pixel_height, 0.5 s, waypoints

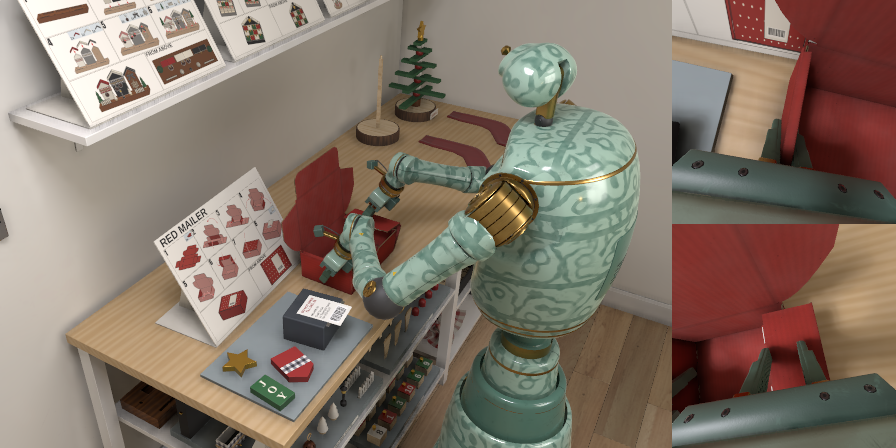R 98 1043 1677, -46 86 21, 50 6 86, 36. L -18 1114 1476, -40 88 24, 52 0 85, 9. Base. Camera 1143, 0 54 84, 100 -1 0

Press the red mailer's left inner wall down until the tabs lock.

R366215098500500500500 L325282009500500500499 B500500500
